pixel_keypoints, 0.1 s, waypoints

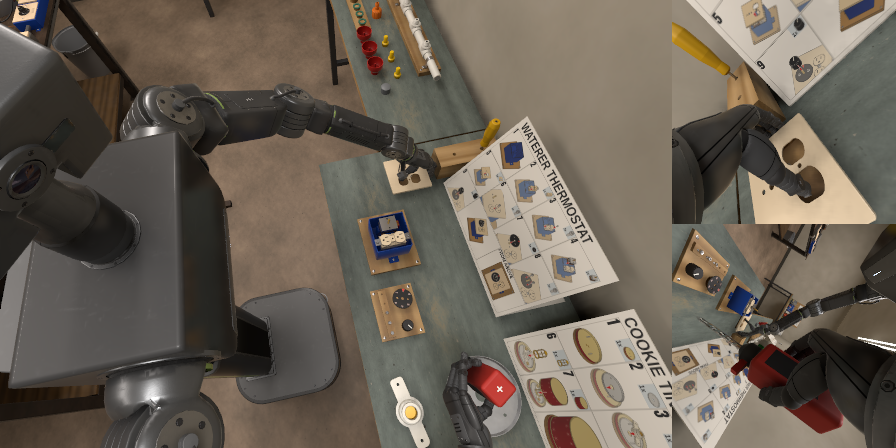R 250 260 594, 67 -56 49, -73 -61 31, 36, tips 19 10 104, 17 59 106, 2 57 106, -10 55 102, -24 83 88. L 250 -149 1061, -1 41 91, -98 18 -9, 78, tips 13 6 104, 17 -84 105, 3 -85 105, -10 -85 102, -24 -84 88. Base. Camera 953, -6 -40 -92

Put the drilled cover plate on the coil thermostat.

R606810499652735503631709496t496528493i500486496m501491496r500497499l500500500 L589394502566431502593424501m500500500l500500500 B500500500
